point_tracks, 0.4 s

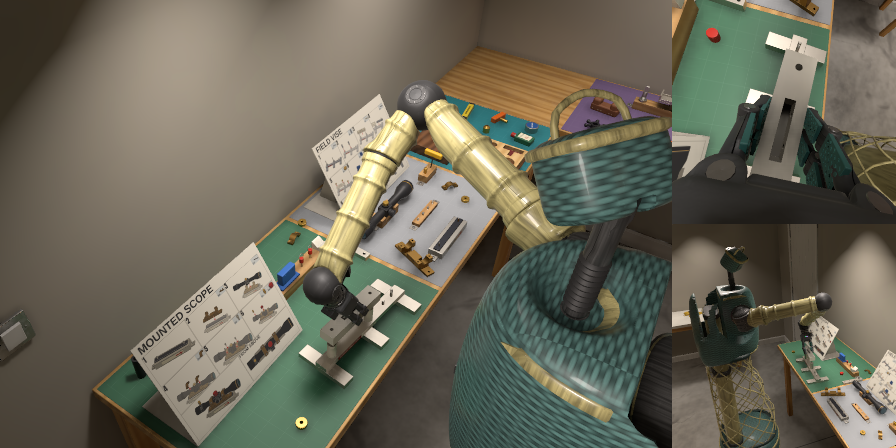R 42 225 1559, 32 36 87, 77 43 -46, 44. Base. Camera 1347, 1 -75 -66
0: (336.5, 297.4, 1.454)
1: (341.6, 303.1, 1.574)
2: (360.8, 315.3, 1.544)
base: (0.000, 0.000, 0.000)

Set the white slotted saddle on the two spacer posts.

0: (336.2, 298.0, 1.457)
1: (342.6, 304.7, 1.574)
2: (358.8, 315.0, 1.549)
